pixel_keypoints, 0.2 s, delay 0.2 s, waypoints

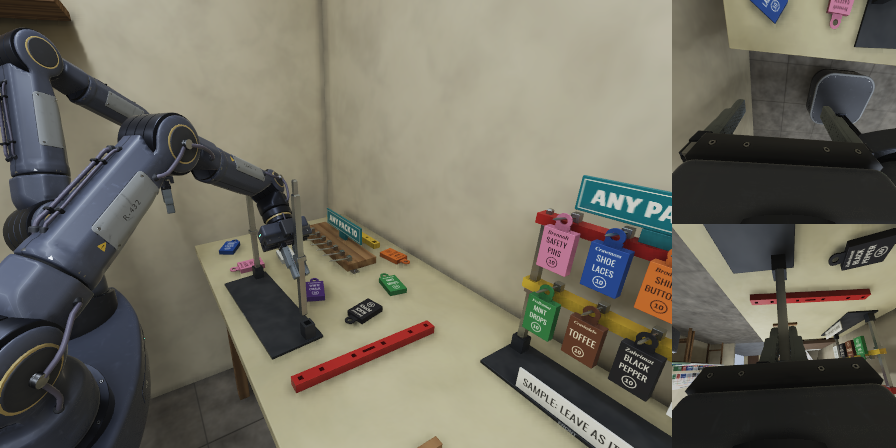R -80 106 778, 40 87 -28, 84 -23 49, 14. L -509 -62 1062, 2 93 38, 49 32 -81, 110. Base. Camera 559, -2 -92 -38

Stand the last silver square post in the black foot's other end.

R445502493461576497469571489 L325410500335477500331460500 B500500500
